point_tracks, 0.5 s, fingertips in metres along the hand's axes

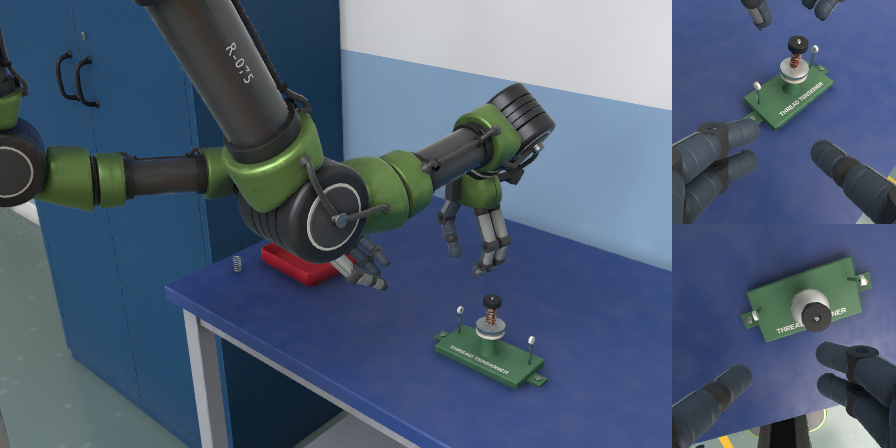R 196 47 1114, 3 90 44, 55 35 -76, 42, tips 0 -30 145, 12 29 146, -12 29 146. L 60 72 1125, 80 54 25, -1 44 -90, 34, tips 0 26 146, 12 -25 146, -12 -25 146. Base. Camera 708, -3 -90 -44
0: (472.5, 179.1, 1.061)
1: (454.3, 246.8, 1.137)
2: (483.3, 263.0, 1.090)
3 thumb: (0.000, -0.030, 0.145)
4 index: (0.012, 0.029, 0.146)
5 middle: (-0.012, 0.029, 0.146)
10: (309.8, 227.8, 1.094)
11: (376.3, 280.6, 1.100)
12: (375.0, 262.6, 1.149)
13 thumb: (0.000, 0.026, 0.146)
14 index: (0.012, -0.025, 0.146)
15 middle: (-0.012, -0.025, 0.146)
base: (0.000, 0.000, 0.000)

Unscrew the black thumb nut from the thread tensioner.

0: (470.6, 177.9, 1.062)
1: (452.3, 245.6, 1.138)
2: (481.3, 261.9, 1.090)
4 index: (0.012, 0.029, 0.147)
5 middle: (-0.012, 0.029, 0.147)
10: (307.7, 227.2, 1.095)
11: (374.4, 279.9, 1.100)
12: (373.1, 261.8, 1.149)
13 thumb: (0.000, 0.026, 0.145)
base: (0.021, -0.031, 0.000)
